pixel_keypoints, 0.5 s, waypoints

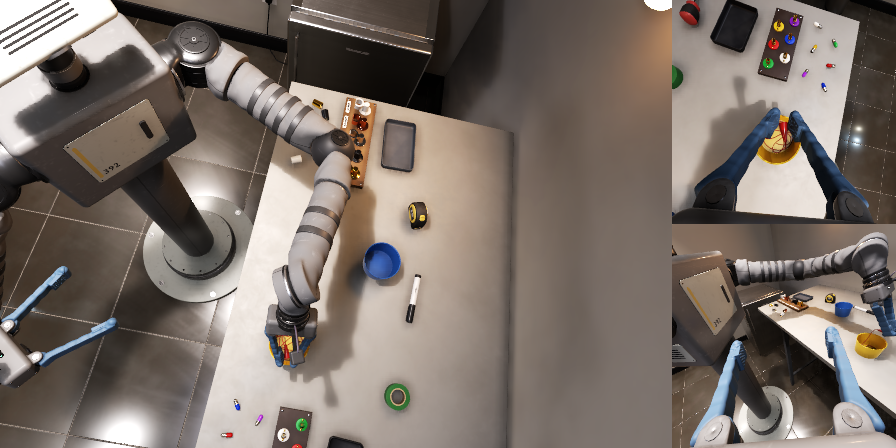R -459 138 713, 62 -57 54, 74 65 -16, 124. L -109 302 868, -15 76 63, -99 -11 -10, 14. Camera 1054, 12 -32 -94

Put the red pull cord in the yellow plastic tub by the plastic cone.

R183683500 L455653530445697529456698529
